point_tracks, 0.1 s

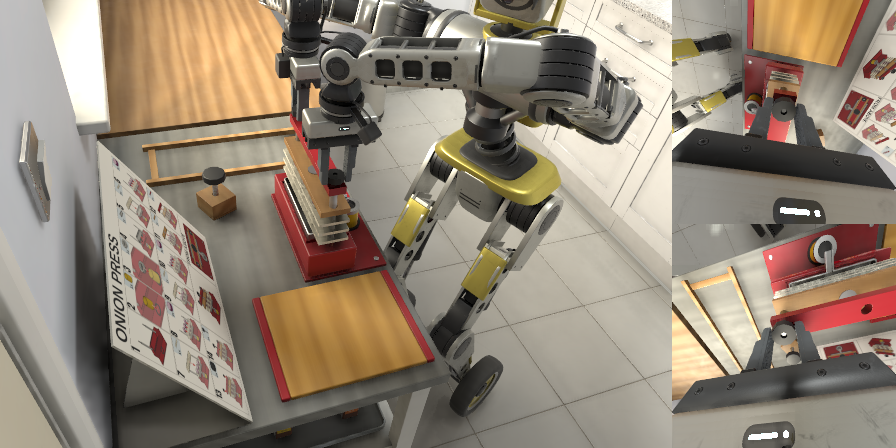R -72 -225 1085, -7 73 68, 30 66 -69, 31. L -1 -84 937, -7 74 67, -96 14 -25, 30. Base. Camera 801, 6 -74 -67
0: (300.2, 50.4, 1.004)
1: (295.2, 101.5, 1.102)
2: (301.8, 115.0, 1.067)
10: (339.6, 111.8, 0.857)
11: (320.1, 175.4, 0.931)
12: (348.6, 171.9, 0.943)
base: (0.000, 0.000, 0.000)

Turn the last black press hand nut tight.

0: (300.8, 50.2, 1.004)
1: (302.3, 102.6, 1.101)
2: (296.5, 114.1, 1.068)
10: (340.2, 112.0, 0.856)
11: (322.3, 171.3, 0.940)
12: (347.8, 176.2, 0.934)
